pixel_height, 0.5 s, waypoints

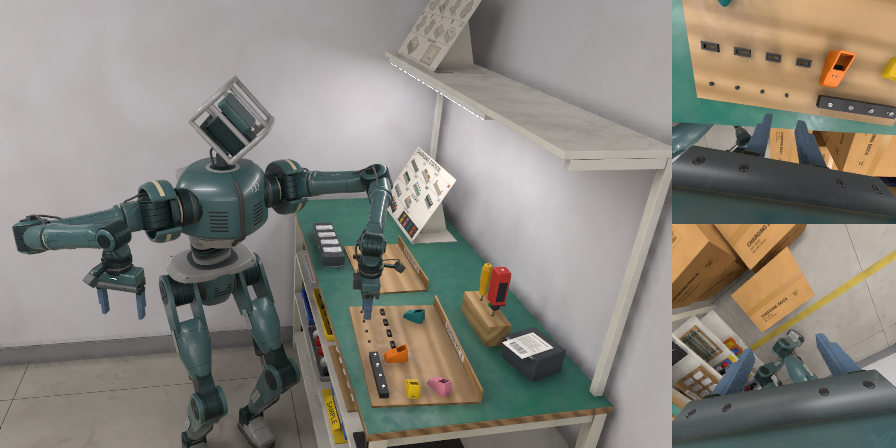R -489 815 1183, 0 100 0, -98 0 18, 86. L 130 884 1331, 0 100 0, 3 0 -100, 33. Base. Camera 997, 2 42 91, 100 -5 0

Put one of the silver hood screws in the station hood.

R123310182 L374343062499492500487 B500500500
